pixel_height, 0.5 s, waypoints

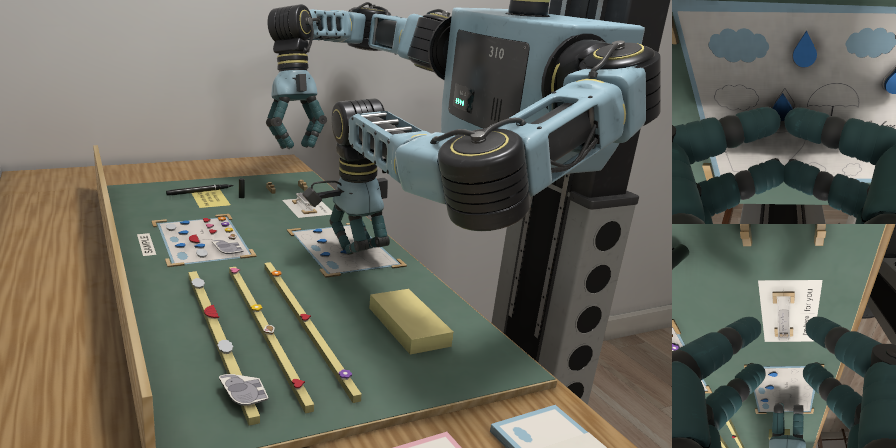R -59 319 1219, 10 97 -24, 93 0 38, 28, tips 19 -22 131, 19 22 131, -19 22 131, -19 -22 131. L 59 435 957, 6 100 3, -39 0 92, 2, tips 19 8 109, 19 -10 110, -19 -6 109, -19 7 108. Base. Camera 451, 2 37 93, 100 -5 0

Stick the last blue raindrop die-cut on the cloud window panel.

R296140132t500500500i500500500m500500500r500500500 L357255010500500500498t500497498i500505497m500502499r500498499 B500500500
